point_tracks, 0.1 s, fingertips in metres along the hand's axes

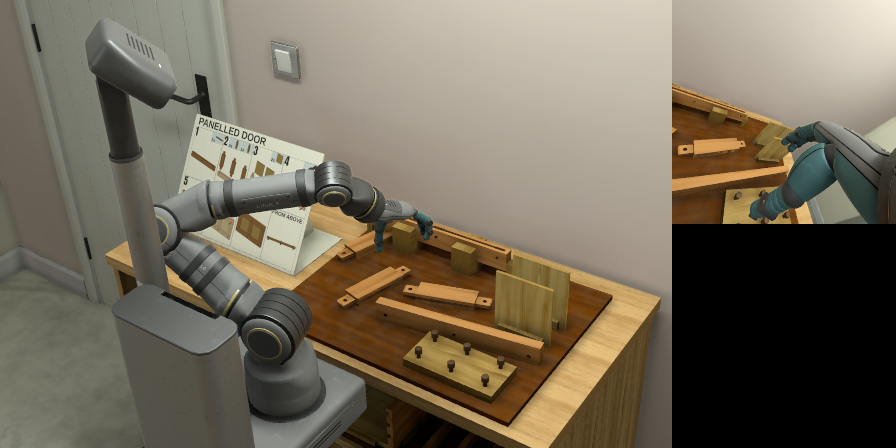R 122 30 1784, 16 73 66, 95 -31 11, 76, tips 13 -5 104, 20 83 105, 5 84 105. Base. Camera 1269, -6 -84 -54
0: (393.4, 190.0, 1.705)
1: (376.8, 247.3, 1.778)
2: (425.6, 231.3, 1.789)
3 thumb: (0.013, -0.005, 0.104)
4 index: (0.020, 0.083, 0.105)
5 middle: (0.005, 0.084, 0.105)
base: (0.000, 0.000, 0.000)

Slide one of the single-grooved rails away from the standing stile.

0: (393.8, 187.5, 1.753)
1: (374.9, 246.0, 1.817)
2: (417.8, 228.1, 1.845)
3 thumb: (0.013, -0.004, 0.104)
4 index: (0.020, 0.084, 0.105)
5 middle: (0.005, 0.083, 0.105)
